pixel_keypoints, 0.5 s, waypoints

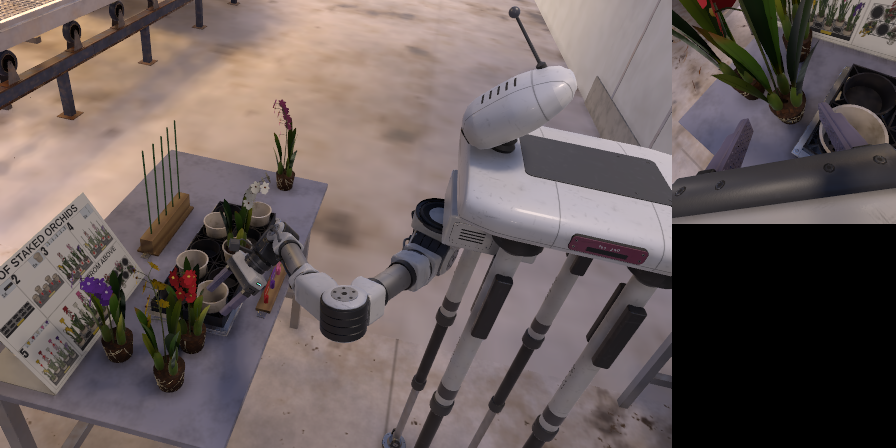R -296 188 1288, -73 69 2, -52 -57 63, 80. Base. Camera 1107, 13 -78 -61

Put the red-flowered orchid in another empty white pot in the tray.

R395592501367661502354619502 B500500500
